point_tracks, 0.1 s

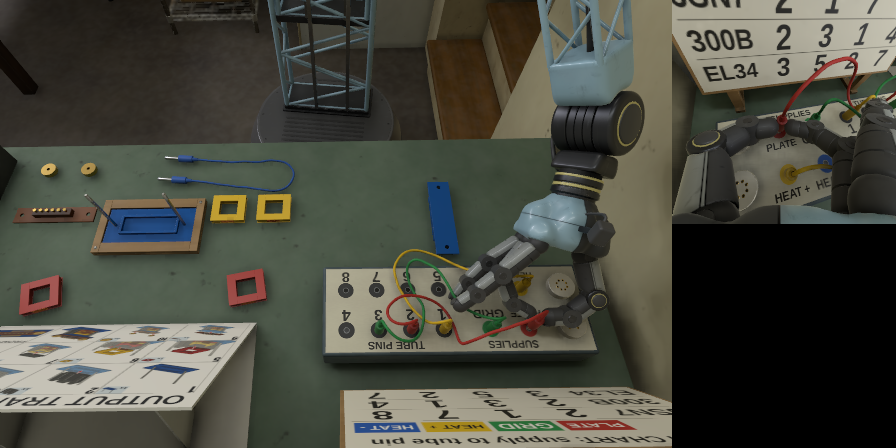R 280 133 586, -24 96 12, -96 -25 9, 7, tips 0 -19 158, 30 111 168, 0 11 160, -30 104 171. Camera 678, -2 -48 -88
0: (559.6, 235.9, 0.572)
1: (543.4, 320.4, 0.585)
2: (524.4, 315.3, 0.587)
3: (0.000, -0.019, 0.158)
4: (0.030, 0.111, 0.168)
5: (0.000, 0.011, 0.160)
6: (-0.030, 0.104, 0.171)

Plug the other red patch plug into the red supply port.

0: (568.9, 238.9, 0.545)
1: (549.4, 322.4, 0.577)
2: (522.3, 315.0, 0.580)
3: (0.000, -0.021, 0.158)
4: (0.030, 0.125, 0.156)
5: (0.000, 0.020, 0.160)
6: (-0.030, 0.124, 0.158)
